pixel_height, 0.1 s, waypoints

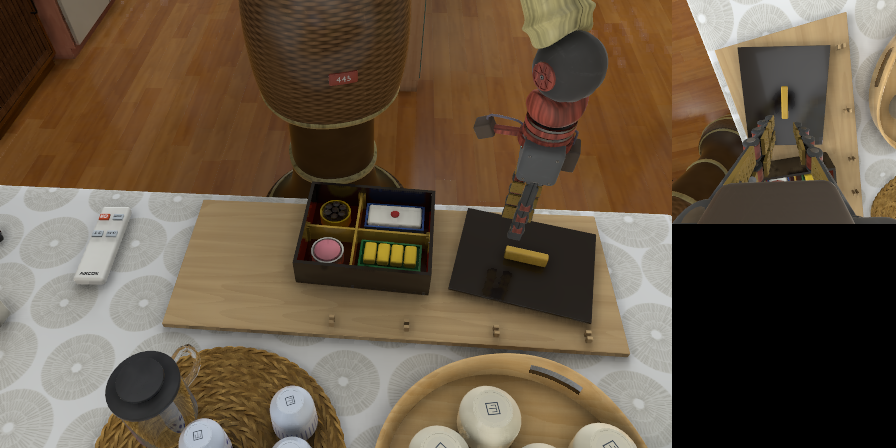R 254 675 577, -1 100 1, -29 1 -96, 30. Camera 792, -3 76 65, 100 4 0

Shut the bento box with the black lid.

R532231096499502499500
